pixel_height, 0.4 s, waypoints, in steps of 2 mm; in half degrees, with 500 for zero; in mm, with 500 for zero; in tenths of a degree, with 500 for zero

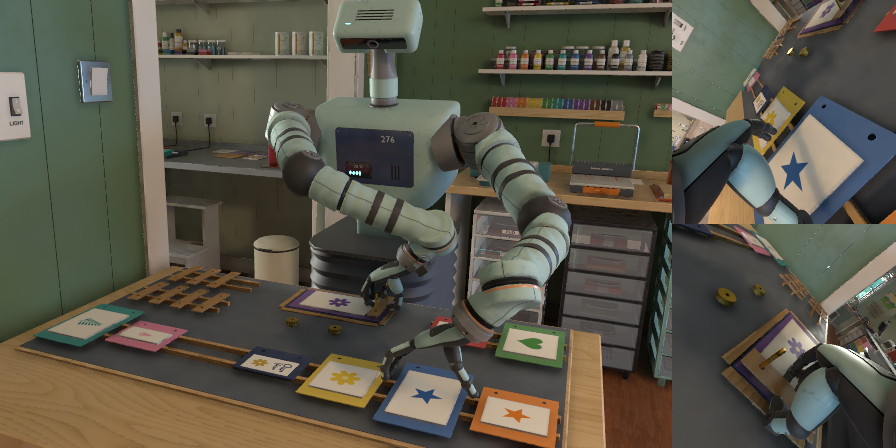R 100 472 1152, -3 100 1, -92 -3 39, 10, tips 14 23 91, 15 54 92, 5 37 55. L 146 452 805, -6 100 -7, 92 3 -38, 81, tips 13 25 95, 18 -104 95, 3 -105 96. Base. Camera 1267, 0 24 97, 100 -2 0

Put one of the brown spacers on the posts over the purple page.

R380310397500500500490t500502499i500496499m500500501 L428386407500500500500t500500500i500500500m500500500 B500500500
